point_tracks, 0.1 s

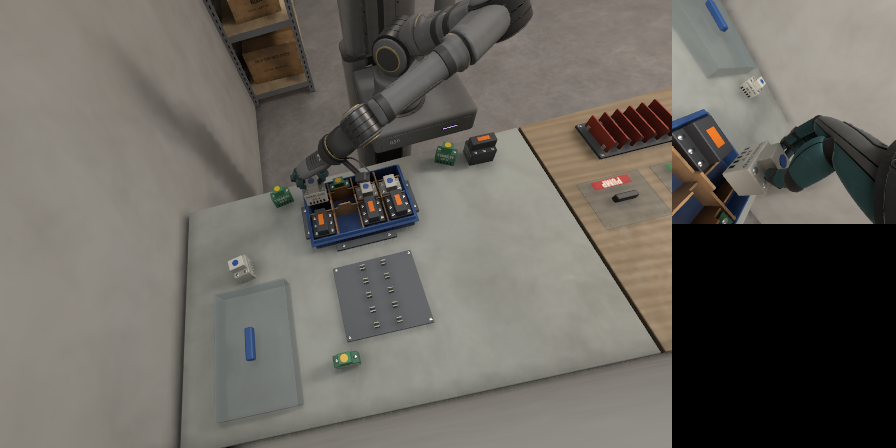R -58 -98 771, -3 26 97, -97 22 -9, 23, tips 13 21 104, 17 56 105, 3 56 105. Base. Camera 773, -17 -46 -87
0: (307.7, 159.2, 0.655)
1: (319.3, 179.9, 0.773)
2: (301.6, 183.7, 0.769)
3: (0.013, 0.021, 0.104)
4: (0.017, 0.056, 0.105)
5: (0.003, 0.056, 0.105)
base: (0.000, 0.000, 0.000)

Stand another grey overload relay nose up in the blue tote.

0: (308.6, 163.6, 0.672)
1: (316.8, 183.6, 0.789)
2: (305.6, 185.9, 0.787)
3: (0.014, 0.040, 0.099)
4: (0.017, 0.044, 0.102)
5: (0.003, 0.050, 0.103)
